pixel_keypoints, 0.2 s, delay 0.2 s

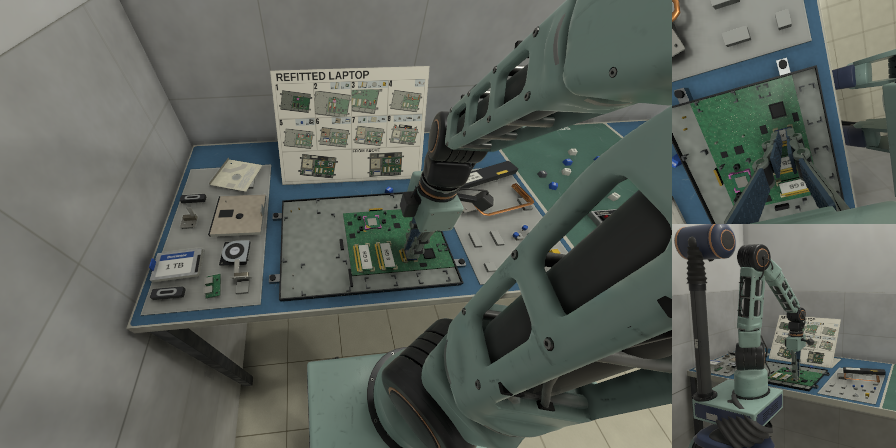R 168 52 601, 0 61 79, 10 79 -61, 10. Base. Head -6 52. Camera 1398, 0 -62 -79

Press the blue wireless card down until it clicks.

R588487517572529514576546515 B500500500
